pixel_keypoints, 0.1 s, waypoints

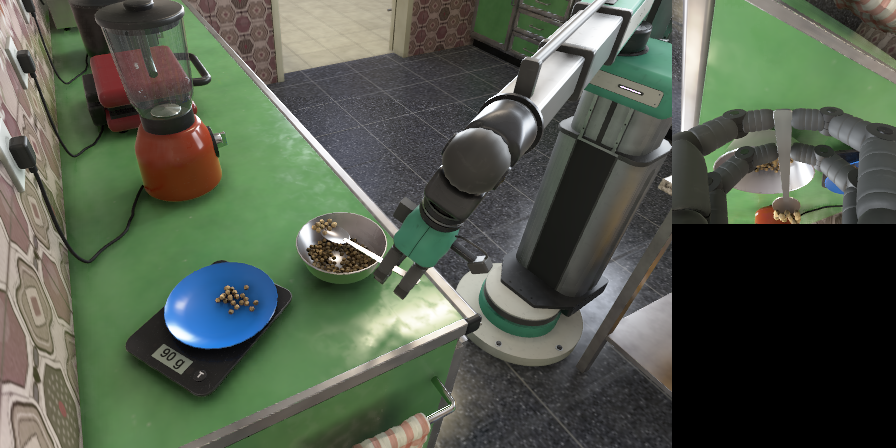R 97 80 698, -24 61 75, -59 52 -62, 9, tips 18 -13 130, 18 12 129, -18 12 136, -18 -12 136. Camera 598, 0 -76 -65

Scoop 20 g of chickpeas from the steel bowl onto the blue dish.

R579521480552585478545597485t500504497i500493496m500491496r500510496
